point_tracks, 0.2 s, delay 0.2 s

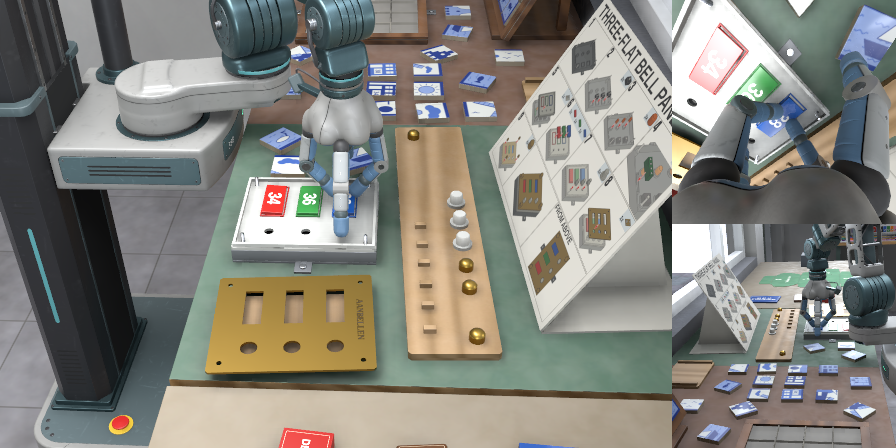R 12 -54 1215, 3 80 60, 100 1 -6, 11, tips 0 -14 155, 97 0 156, 0 16 155, -97 0 156. Base. Camera 725, -3 -80 -59
0: (341.2, 113.7, 1.143)
1: (332.4, 185.8, 1.216)
2: (353.9, 185.9, 1.214)
3: (0.000, -0.014, 0.155)
4: (0.097, 0.000, 0.156)
5: (0.000, 0.016, 0.155)
6: (-0.097, 0.000, 0.156)
base: (0.000, 0.000, 0.000)

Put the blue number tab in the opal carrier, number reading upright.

0: (341.1, 113.9, 1.148)
1: (336.2, 185.6, 1.220)
2: (349.8, 185.7, 1.219)
3: (0.000, -0.011, 0.153)
4: (0.098, 0.000, 0.156)
5: (0.000, 0.009, 0.152)
